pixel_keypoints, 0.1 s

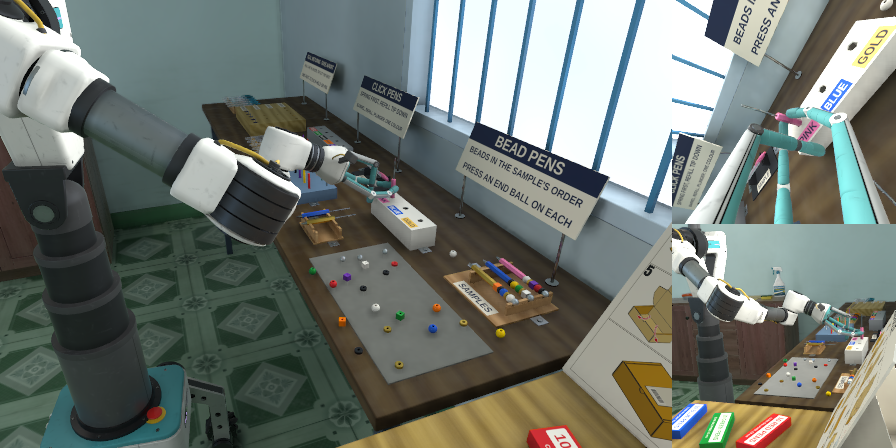R 133 -93 1105, 85 22 49, -39 87 29, 38, tips 0 53 154, 10 5 199, -10 5 199. Base. Camera 506, 0 -89 -46

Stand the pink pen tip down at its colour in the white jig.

R513425505559433507551458503t500500501i496499499m504499499
